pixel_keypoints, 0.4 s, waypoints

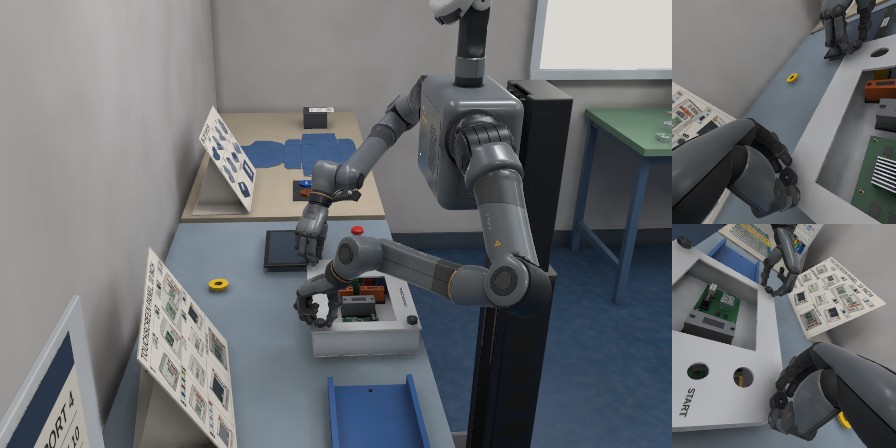R -57 87 1850, -2 91 42, -44 37 -82, 25, tips 17 26 124, 25 68 125, 6 68 124, -13 40 66. L -36 212 1570, 2 91 42, 89 18 -43, 27, tips 17 -25 124, 25 -68 125, 6 -68 125, -13 -40 67. Base. Camera 928, 1 -91 -41

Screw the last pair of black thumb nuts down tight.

R477486501476545496477551505t503526491i499486496m500488496r500500497 L483570501488640507478641493t502474491i499514496m500513495r500500498 B500500500
